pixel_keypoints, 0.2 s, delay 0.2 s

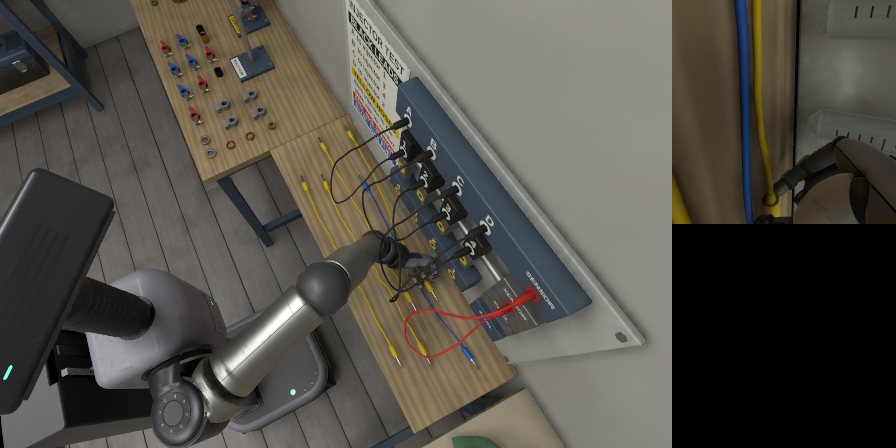R 234 151 1011, 34 84 43, 90 -42 10, 9, tips 11 24 105, 13 55 105, 5 36 62, -8 33 55. Base. Camera 1819, -8 -38 -92

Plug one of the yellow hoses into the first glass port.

R576531503581591503594582504t506494501i500500500m500500500r500500500 B500500500
